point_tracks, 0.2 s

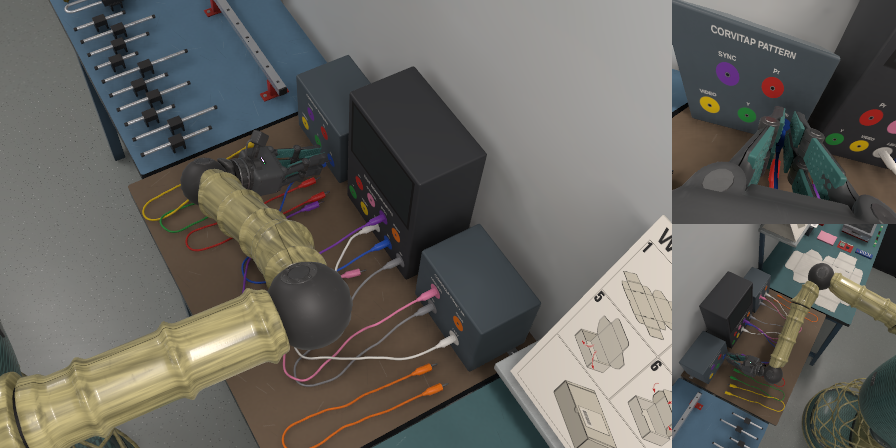R -46 -123 1607, 83 -21 52, 48 73 -48, 11. Camera 1333, 0 -55 -83
0: (257.5, 170.5, 1.545)
1: (307.9, 154.3, 1.614)
2: (315.3, 165.3, 1.599)

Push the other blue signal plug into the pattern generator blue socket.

0: (261.4, 169.1, 1.548)
1: (312.9, 154.2, 1.613)
2: (317.8, 161.3, 1.604)
